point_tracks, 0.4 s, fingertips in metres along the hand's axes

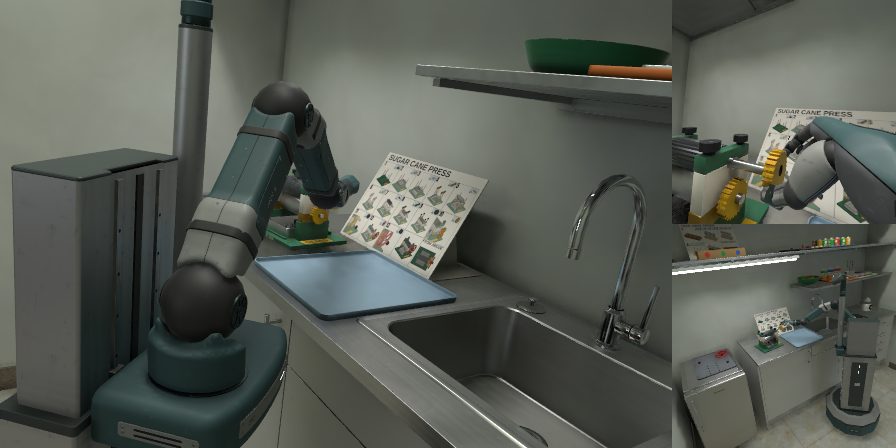R 3 -68 1480, -24 36 90, 75 -53 40, 30, tips 15 14 124, 15 75 125, 6 45 63. Base. Camera 1371, 12 -96 -25
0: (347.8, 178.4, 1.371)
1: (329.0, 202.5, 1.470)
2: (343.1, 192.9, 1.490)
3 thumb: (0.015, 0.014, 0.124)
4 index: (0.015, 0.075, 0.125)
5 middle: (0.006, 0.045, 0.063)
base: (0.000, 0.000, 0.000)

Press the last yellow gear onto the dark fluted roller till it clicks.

0: (347.2, 182.2, 1.379)
1: (331.5, 204.2, 1.481)
2: (341.2, 197.2, 1.495)
3 thumb: (0.016, 0.034, 0.122)
4 index: (0.017, 0.056, 0.121)
